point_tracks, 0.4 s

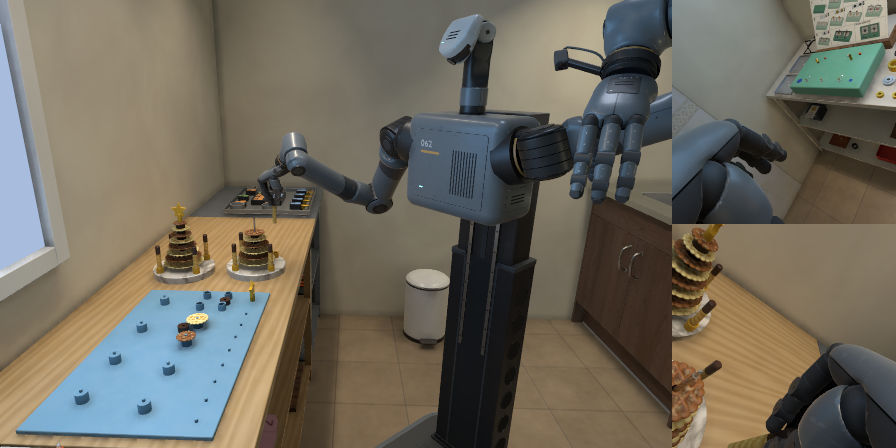R -207 -77 1485, 8 86 50, -85 -20 48, 5, tips 17 32 124, 24 53 125, 6 55 124, -13 41 59. L 331 -56 583, -1 95 30, 53 -25 81, 96, tips 17 13 122, 29 -106 123, 6 -107 125, -18 -107 121. Base. Camera 596, 1 -95 -30
0: (266.4, 165.9, 1.425)
1: (274.9, 200.4, 1.479)
2: (269.0, 199.0, 1.491)
3: (0.017, 0.032, 0.124)
4: (0.024, 0.053, 0.125)
5: (0.006, 0.055, 0.124)
6: (-0.013, 0.041, 0.059)
10: (609.0, 82.3, 0.547)
11: (594.5, 172.5, 0.630)
12: (587.7, 188.1, 0.536)
13: (0.017, 0.013, 0.122)
14: (0.029, -0.106, 0.123)
15: (0.006, -0.107, 0.125)
16: (-0.018, -0.107, 0.121)
base: (0.000, 0.000, 0.000)

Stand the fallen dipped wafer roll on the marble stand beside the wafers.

0: (267.8, 190.0, 1.450)
1: (275.9, 223.0, 1.504)
2: (271.4, 221.7, 1.514)
3: (0.018, 0.038, 0.122)
4: (0.024, 0.050, 0.124)
5: (0.006, 0.053, 0.123)
6: (-0.013, 0.041, 0.060)
10: (608.3, 82.2, 0.547)
11: (593.9, 172.3, 0.630)
12: (587.1, 188.0, 0.536)
